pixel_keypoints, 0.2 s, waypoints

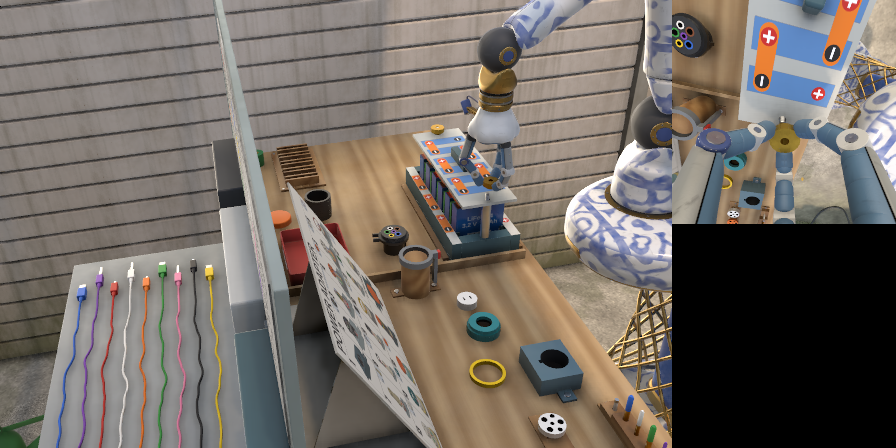R 291 -85 1326, 5 84 54, 99 1 -11, 23, tips 0 -18 146, 17 9 146, -18 11 146. Base. Camera 838, -5 -84 -54

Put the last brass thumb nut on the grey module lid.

R655347501643433501658433502t500510495i487494494m515491493 B500500500
